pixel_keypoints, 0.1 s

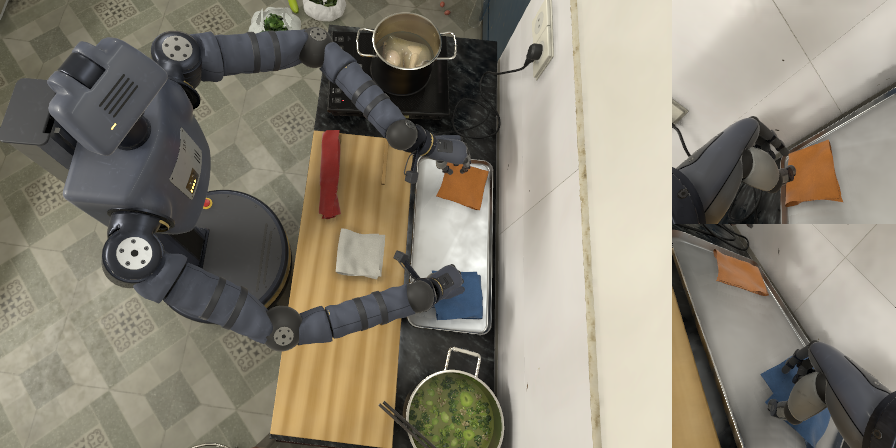R 277 153 1252, 5 27 96, 87 -48 9, 28, tips 15 16 125, 15 75 125, 7 44 74, -10 40 66, -22 39 60. L 319 -142 1241, 34 32 88, -94 6 34, 7, tips 15 -31 124, 15 -62 126, 6 -44 74, -10 -40 66, -21 -39 60. Base. Camera 2007, 1 -31 -95

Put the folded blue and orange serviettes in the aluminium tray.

R609571502594589502606576502t500501500i500500500m500500500r500500500l500500500 L613388500612420501625418499t500499500i500499500m500500500r500500500l500500500 B500500500
